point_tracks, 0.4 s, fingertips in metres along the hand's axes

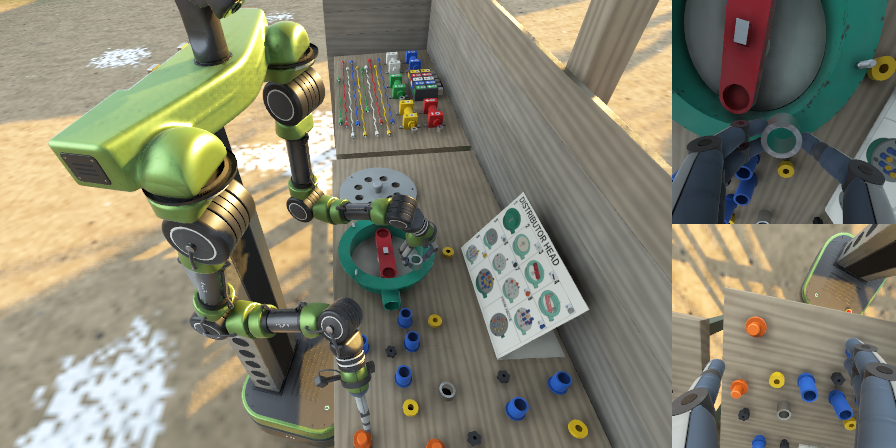R 47 400 867, 8 70 71, -29 -67 68, 126, tips 0 -75 146, 12 74 147, -12 74 147. L 255 113 1159, 4 70 71, 98 -16 11, 32, tips 0 24 144, 12 -25 146, -12 -25 146. Base. Camera 1888, -7 -69 -72
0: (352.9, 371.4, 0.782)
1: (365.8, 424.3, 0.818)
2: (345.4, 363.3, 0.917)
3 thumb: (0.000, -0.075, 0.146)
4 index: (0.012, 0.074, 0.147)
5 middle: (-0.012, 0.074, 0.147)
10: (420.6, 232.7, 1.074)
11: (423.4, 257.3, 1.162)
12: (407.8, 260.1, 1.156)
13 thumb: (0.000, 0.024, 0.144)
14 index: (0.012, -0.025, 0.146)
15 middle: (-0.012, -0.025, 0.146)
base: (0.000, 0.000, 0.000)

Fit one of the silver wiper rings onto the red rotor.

0: (352.9, 371.3, 0.782)
1: (365.8, 424.2, 0.818)
2: (345.4, 363.2, 0.917)
10: (391.8, 238.0, 1.101)
11: (394.4, 262.4, 1.188)
12: (383.2, 262.9, 1.188)
13 thumb: (0.000, -0.011, 0.126)
14 index: (0.012, 0.008, 0.132)
15 middle: (-0.012, 0.008, 0.132)
